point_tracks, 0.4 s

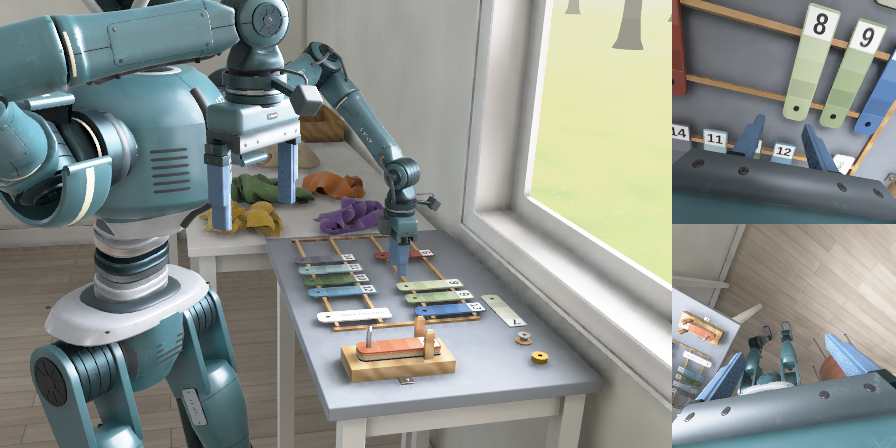R -92 -22 836, -2 94 33, -53 27 -81, 110. L 137 91 1607, -2 94 33, 22 32 -92, 52. Base. Camera 668, 3 -94 -33
0: (253.7, 100.0, 0.796)
1: (287.7, 191.0, 0.888)
2: (217.9, 218.9, 0.783)
10: (399.2, 212.5, 1.567)
11: (401.6, 270.2, 1.574)
12: (392.0, 258.0, 1.640)
base: (0.000, 0.000, 0.000)

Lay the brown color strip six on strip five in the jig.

10: (400.4, 201.6, 1.664)
11: (402.6, 256.0, 1.671)
12: (393.5, 244.8, 1.737)
